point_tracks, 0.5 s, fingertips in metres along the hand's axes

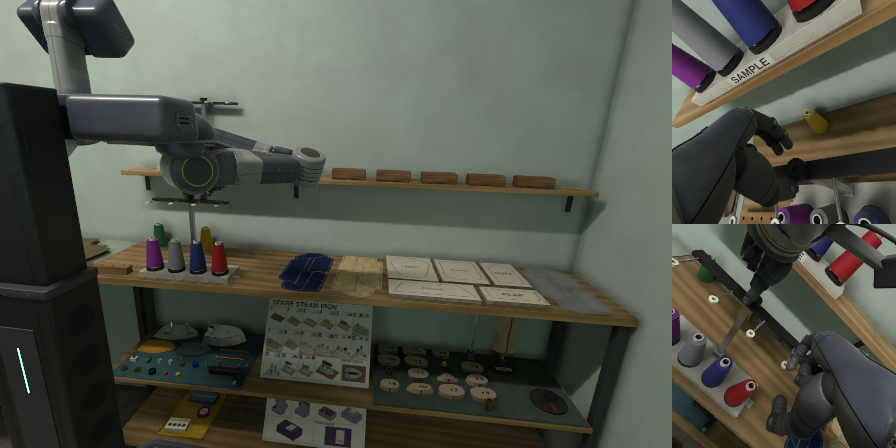R -402 -77 1079, -4 94 34, -9 -34 93, 20, tips 17 23 106, 17 71 107, 6 43 74, -10 40 66, -22 39 60. L -519 -106 1211, -4 95 31, 27 31 -91, 36, tips 9 -18 124, 23 -69 125, 6 -70 125, -10 -41 61, -22 -40 56. Base. Camera 522, 3 -96 -27
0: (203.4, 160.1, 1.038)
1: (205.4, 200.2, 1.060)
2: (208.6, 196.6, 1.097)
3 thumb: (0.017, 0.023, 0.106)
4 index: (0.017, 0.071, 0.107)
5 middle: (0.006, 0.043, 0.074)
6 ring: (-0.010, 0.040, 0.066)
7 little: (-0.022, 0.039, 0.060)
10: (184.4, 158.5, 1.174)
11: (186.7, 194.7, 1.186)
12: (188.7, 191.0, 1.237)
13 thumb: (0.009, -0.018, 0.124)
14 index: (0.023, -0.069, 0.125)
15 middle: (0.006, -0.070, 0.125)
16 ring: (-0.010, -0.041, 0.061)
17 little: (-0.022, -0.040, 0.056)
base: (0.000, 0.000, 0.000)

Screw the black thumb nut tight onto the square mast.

0: (203.3, 160.1, 1.038)
1: (205.3, 200.2, 1.060)
2: (208.6, 196.6, 1.098)
3 thumb: (0.017, 0.022, 0.107)
6 ring: (-0.010, 0.040, 0.065)
7 little: (-0.021, 0.039, 0.060)
10: (182.2, 158.1, 1.182)
11: (184.9, 193.2, 1.205)
12: (186.1, 191.1, 1.235)
13 thumb: (0.015, -0.031, 0.123)
15 middle: (0.006, -0.069, 0.125)
16 ring: (-0.010, -0.041, 0.062)
17 little: (-0.021, -0.040, 0.056)
